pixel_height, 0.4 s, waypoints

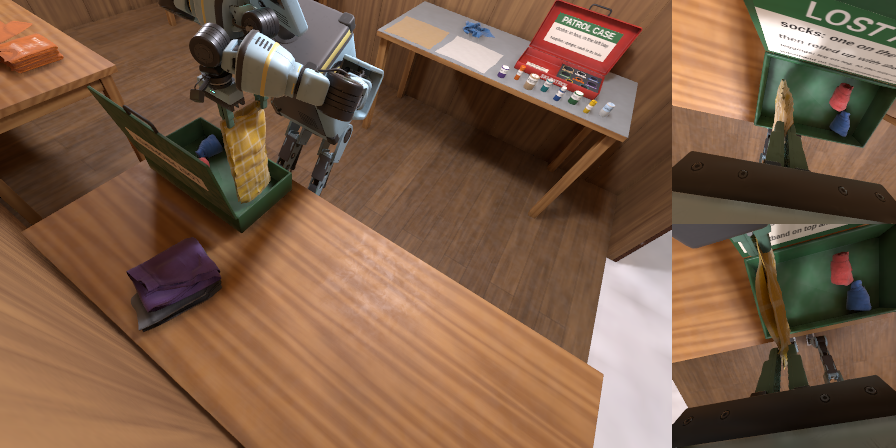R -159 582 844, -6 99 -8, -82 0 57, 11. L -234 582 740, 2 100 3, -82 0 57, 3. Base. Camera 941, 9 81 58, 99 -11 0

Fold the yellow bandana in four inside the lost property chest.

R260102359500500500495 L227121359500500500499 B500500500
